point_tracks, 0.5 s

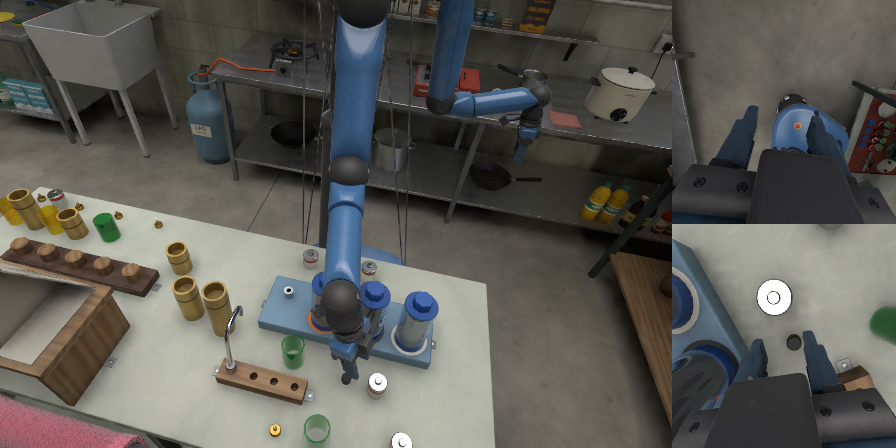R 49 317 868, 18 77 61, -48 61 -63, 42. L 673 -257 1412, 2 73 68, -31 66 -69, 56. Base. Camera 925, 6 -71 -70
0: (348.1, 330.8, 0.795)
1: (362.4, 351.4, 0.887)
2: (350.3, 374.3, 0.848)
10: (527.7, 123.9, 1.330)
11: (517.4, 158.9, 1.386)
12: (517.1, 148.1, 1.438)
base: (0.000, 0.000, 0.000)

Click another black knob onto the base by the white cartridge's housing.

0: (339.3, 337.4, 0.816)
1: (353.8, 357.3, 0.908)
2: (341.7, 379.8, 0.868)
10: (527.7, 124.0, 1.329)
11: (517.4, 159.0, 1.386)
12: (517.1, 148.1, 1.438)
